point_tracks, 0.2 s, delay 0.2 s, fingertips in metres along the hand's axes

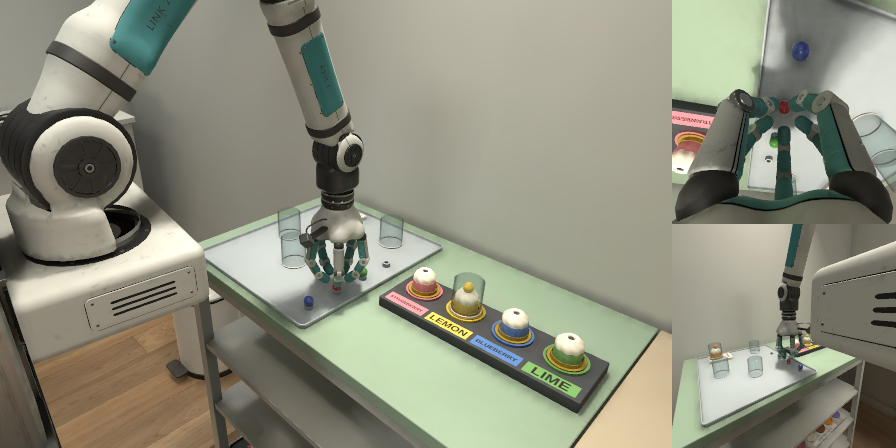R 2 97 986, -1 89 45, -5 -45 89, 30, tips 0 -22 146, 22 -7 146, 13 18 146, -14 19 146, -21 -7 147. Base. Camera 581, 0 -89 -45
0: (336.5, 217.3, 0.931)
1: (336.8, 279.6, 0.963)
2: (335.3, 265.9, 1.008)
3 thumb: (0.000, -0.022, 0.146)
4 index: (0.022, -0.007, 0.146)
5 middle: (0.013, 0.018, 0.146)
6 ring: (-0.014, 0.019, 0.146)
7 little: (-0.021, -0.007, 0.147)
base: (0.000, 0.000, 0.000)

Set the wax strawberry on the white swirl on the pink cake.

0: (336.2, 225.9, 0.940)
1: (336.5, 287.5, 0.972)
2: (335.1, 273.3, 1.017)
3 thumb: (0.000, -0.023, 0.147)
4 index: (0.022, -0.007, 0.147)
5 middle: (0.013, 0.019, 0.147)
6 ring: (-0.014, 0.020, 0.147)
7 little: (-0.022, -0.008, 0.147)
